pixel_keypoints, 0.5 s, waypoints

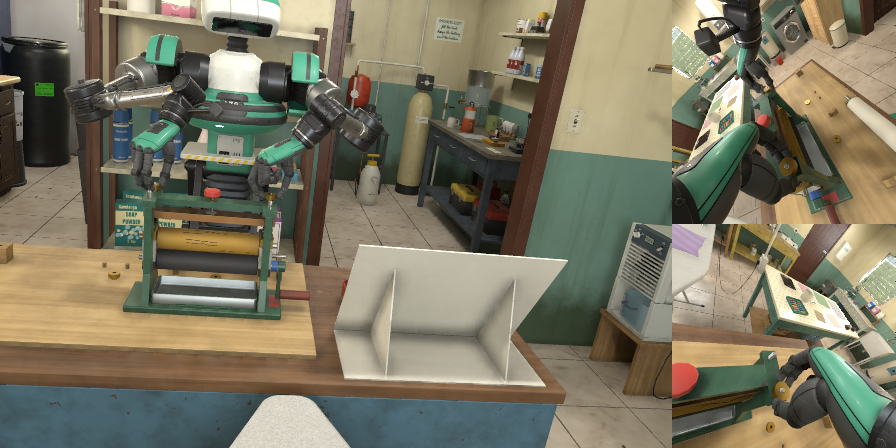R -392 -87 1247, -12 95 30, -51 20 -84, 20, tips 14 29 124, 23 64 124, 6 64 124, -10 40 63, -21 40 57. L -146 -69 1283, -13 94 31, 97 6 22, 23, tips 15 -26 124, 23 -65 125, 6 -64 125, -10 -40 66, -21 -39 60. Base. Camera 630, 12 -94 -31

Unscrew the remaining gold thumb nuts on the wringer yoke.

R321357499318437494321441505t503518495i499493498m500495498r500500495l500500496 L438374500436451505431454496t502480494i499510497m500510497r500500495l501499496 B500500500
